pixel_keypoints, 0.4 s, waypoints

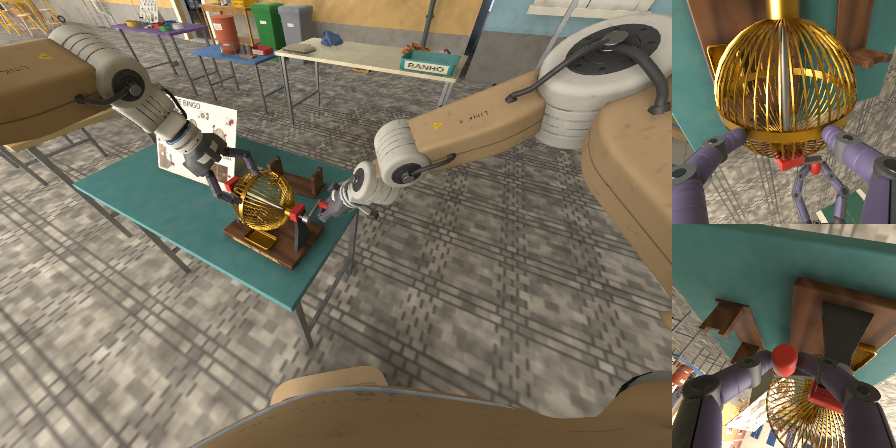R -25 -49 601, -39 9 92, -49 83 -29, 16, tips 0 -16 146, 0 16 146. L -224 -97 559, 40 42 81, 45 -86 23, 66, tips 0 41 146, 0 -41 147. Base. Camera 592, 0 -65 -76

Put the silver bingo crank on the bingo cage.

R513453536492470517488478518t500525487i500466481 L369393504418425500403459506t500497500i500503500 B500500500
